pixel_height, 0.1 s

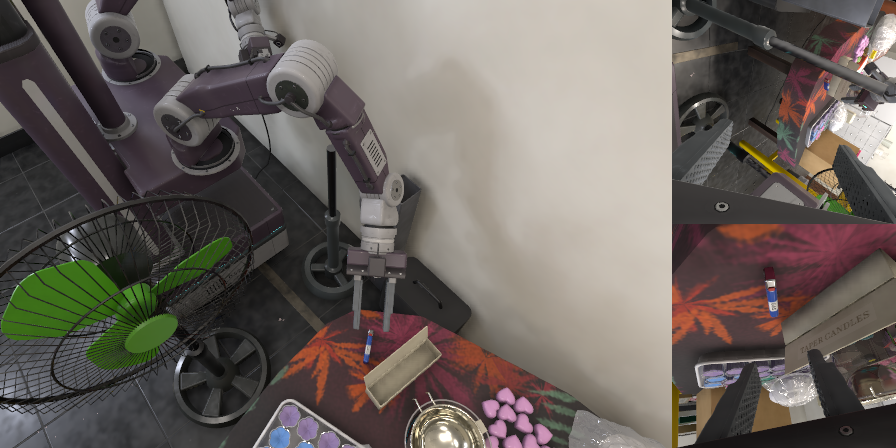R 67 763 270, -7 61 -79, 100 0 -9, 46. L -173 684 823, 25 49 -83, 34 -85 -40, 96. Camera 869, 0 84 55, 100 0 0

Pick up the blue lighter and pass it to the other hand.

R370324092 L269105171500500500500
